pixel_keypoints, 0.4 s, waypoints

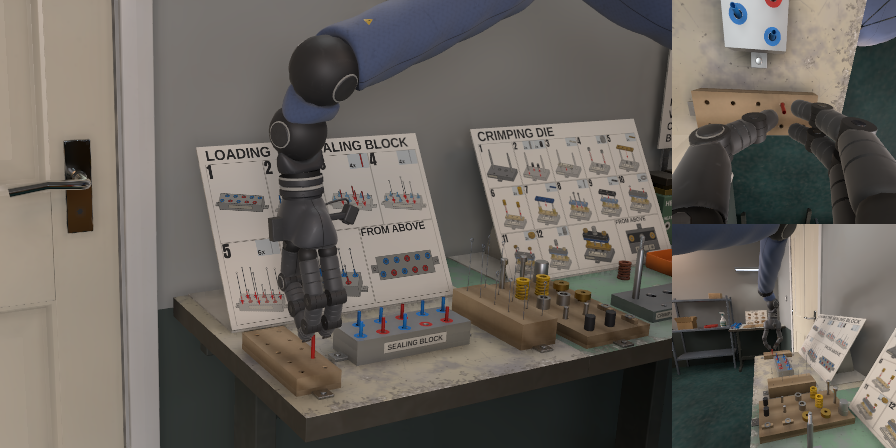R -37 135 1327, 5 98 21, 48 16 -86, 13, tips 0 -18 177, 15 17 178, -15 16 178. Base. Camera 559, 3 -96 -26

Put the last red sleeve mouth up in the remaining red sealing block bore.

R467535502465656503477666501t500500500i500501500m500500500 B500500500
